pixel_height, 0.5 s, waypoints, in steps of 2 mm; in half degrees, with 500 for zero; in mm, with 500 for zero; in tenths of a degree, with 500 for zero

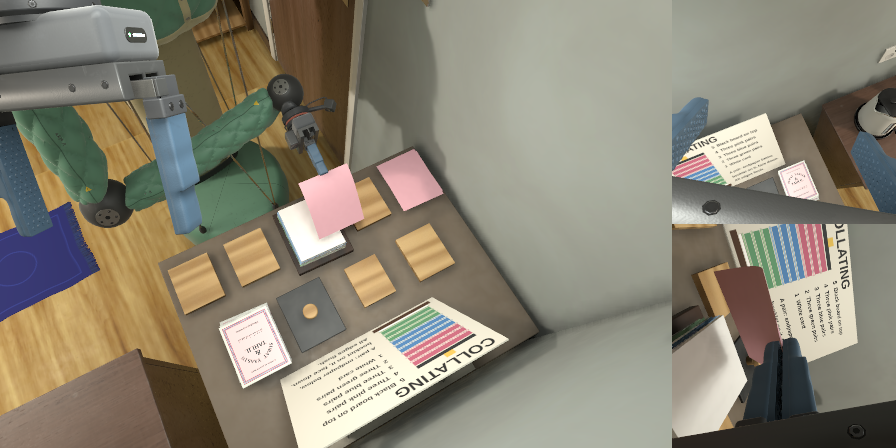R -17 869 486, 43 22 -88, 10 -98 -19, 1. L -153 268 115, 11 69 -72, -98 21 6, 110. Base. Camera 1859, 2 93 38, 100 -2 0

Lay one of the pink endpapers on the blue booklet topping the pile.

R296182494507501503499 L100215795500500500500 B500500500
